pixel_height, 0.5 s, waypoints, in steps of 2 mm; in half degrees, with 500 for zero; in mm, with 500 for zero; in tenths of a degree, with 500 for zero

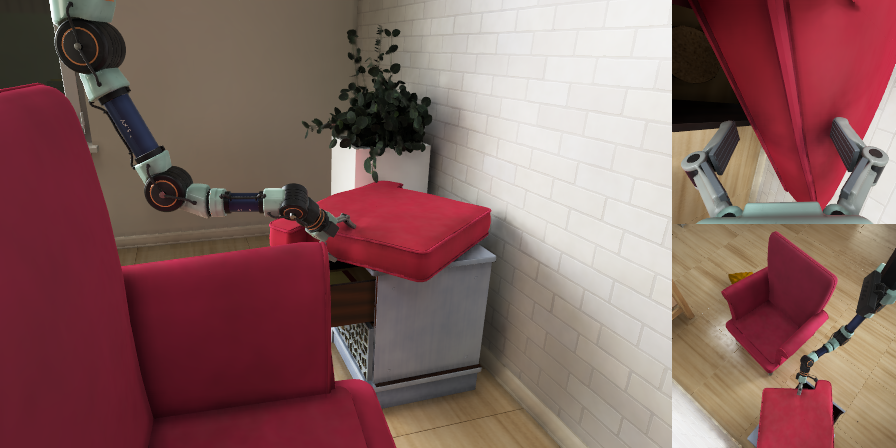R 28 520 1292, 55 67 50, 50 -75 45, 96. Base. Camera 1071, 0 34 94, 100 -1 0

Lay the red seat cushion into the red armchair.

R341248267499500502500 B500500500
